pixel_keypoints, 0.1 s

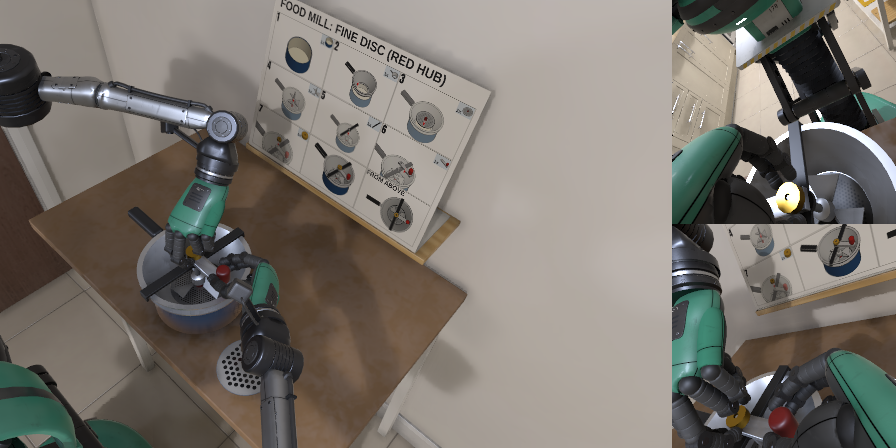R -188 79 791, -81 -13 58, 53 -59 61, 17, tips 16 30 124, 24 61 125, 7 62 126, -10 41 65, -21 39 59. L -243 42 819, -10 67 74, 42 -64 64, 30, tips 15 -24 124, 24 -70 125, 5 -70 125, -10 -42 59, -22 -41 53. Base. Camera 804, 10 -67 -74

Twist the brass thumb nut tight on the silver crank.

R439592500380579502393560498t499502500i500501500m500498499r500500499l500500500 L347459499359515501356553495t500501500i500500500m501500500r500501504l500501503 B500500500
